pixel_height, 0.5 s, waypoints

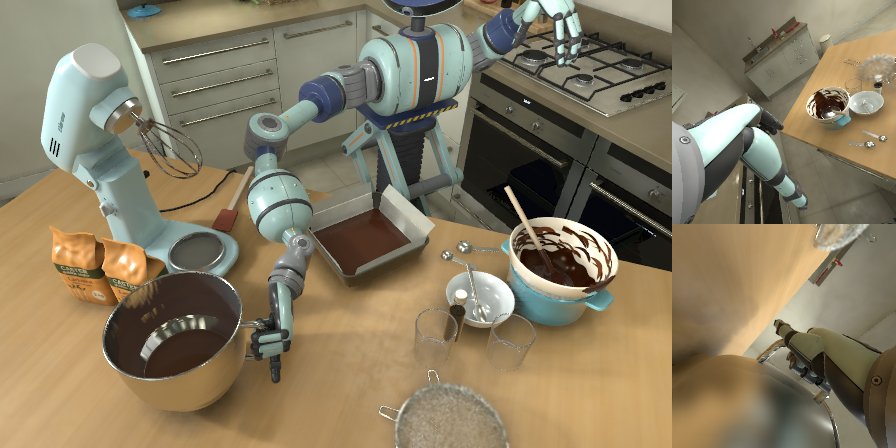R -181 664 428, -80 3 -60, 60 12 -79, 0, tips 66 97 77, 23 47 56, 5 45 53, -13 42 47. L 404 385 950, 0 100 0, -54 0 84, 96, tips 15 12 123, 21 -106 124, 4 -106 125, -13 -107 122. Camera 780, -2 66 75, 100 3 0

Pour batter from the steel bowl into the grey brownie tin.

R237357107498503504501t498498503i500502499m500503500r500502499 L538050395
